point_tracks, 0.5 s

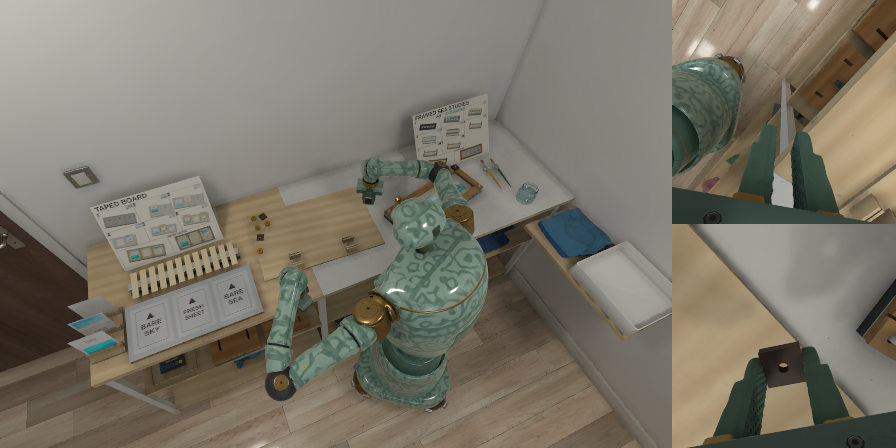R 146 -104 1665, 0 57 82, 99 12 -9, 29. L -131 293 1308, 1 58 82, -75 -54 39, 14. Base. Camera 1382, -1 -58 -82
0: (369.4, 182.2, 1.567)
1: (362.0, 199.3, 1.667)
2: (372.9, 200.6, 1.663)
10: (294.5, 291.6, 1.210)
11: (294.4, 303.1, 1.315)
12: (301.2, 309.1, 1.301)
base: (0.000, 0.000, 0.000)

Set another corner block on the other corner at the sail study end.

0: (403.9, 175.7, 1.578)
1: (398.0, 193.1, 1.679)
2: (402.4, 194.4, 1.674)
10: (294.6, 291.6, 1.210)
11: (294.4, 303.1, 1.314)
12: (301.3, 309.1, 1.301)
